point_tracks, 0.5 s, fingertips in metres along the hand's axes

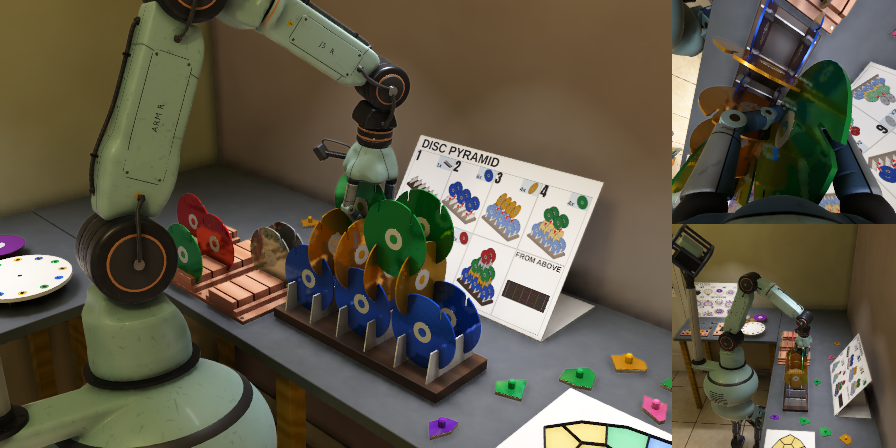R 49 -3 1302, -9 89 44, 72 -24 64, 0, tips 0 -9 144, 8 4 145, -2 4 144. Base. Camera 687, 1 -92 -38
0: (370.8, 157.7, 1.249)
1: (358.9, 222.7, 1.296)
2: (366.9, 219.9, 1.309)
3 thumb: (0.000, -0.009, 0.144)
4 index: (0.008, 0.004, 0.145)
5 middle: (-0.002, 0.004, 0.144)
base: (0.000, 0.000, 0.000)

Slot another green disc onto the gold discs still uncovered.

0: (371.9, 159.9, 1.249)
1: (360.2, 225.1, 1.295)
2: (368.1, 222.3, 1.308)
3 thumb: (0.000, -0.010, 0.144)
4 index: (0.009, 0.004, 0.145)
5 middle: (-0.003, 0.004, 0.144)
